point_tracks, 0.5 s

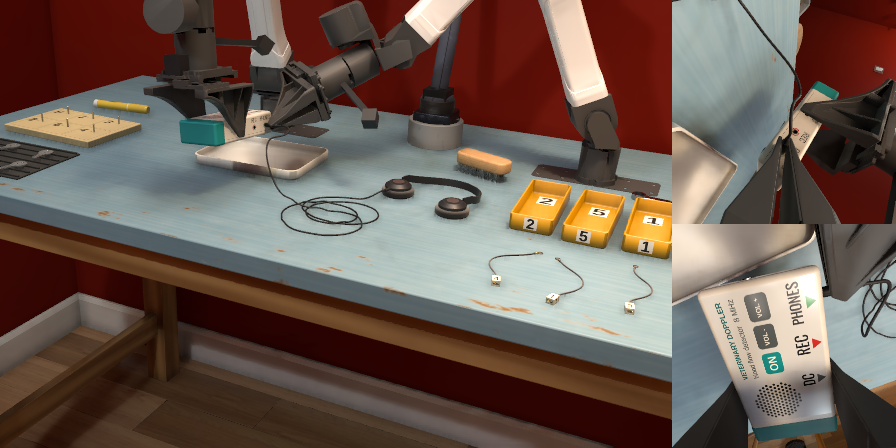R -168 -142 1195, 3 96 27, 83 13 -54, 70. L -89 -151 1216, -85 48 -21, -28 -75 -60, 6. Camera 1210, 3 -92 -38
0: (215.5, 43.6, 1.162)
1: (198.6, 124.7, 1.219)
2: (244.5, 128.6, 1.170)
10: (343.3, 87.0, 1.241)
11: (272.8, 115.4, 1.208)
12: (278.3, 129.5, 1.224)

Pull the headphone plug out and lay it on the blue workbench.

0: (200.0, 44.4, 1.180)
1: (176.2, 117.9, 1.243)
2: (217.4, 129.8, 1.208)
10: (359.5, 94.2, 1.221)
11: (298.7, 132.1, 1.171)
12: (303.3, 143.3, 1.183)
